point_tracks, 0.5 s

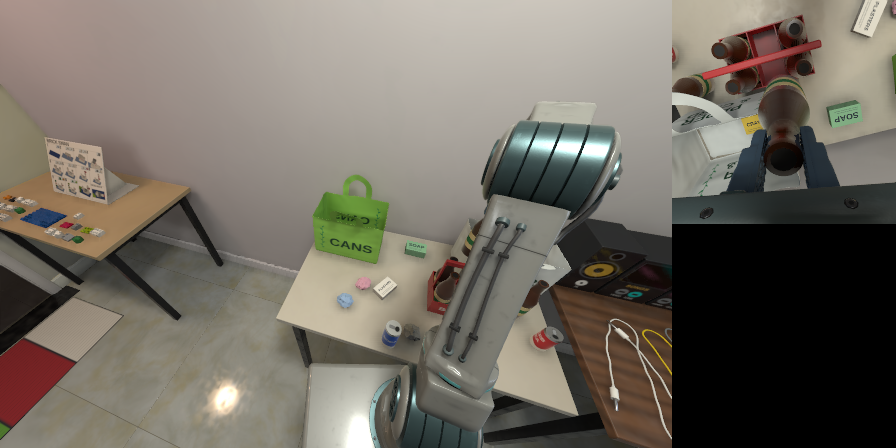R 448 -33 639, -2 74 67, -89 -32 33, 27. Base. Head 1 44. Camera 1528, 0 -72 -69
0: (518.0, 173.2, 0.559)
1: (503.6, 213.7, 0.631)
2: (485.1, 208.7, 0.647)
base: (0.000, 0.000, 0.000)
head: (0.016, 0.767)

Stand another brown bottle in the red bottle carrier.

0: (503.6, 213.4, 0.625)
1: (490.1, 245.4, 0.699)
2: (478.3, 242.7, 0.707)
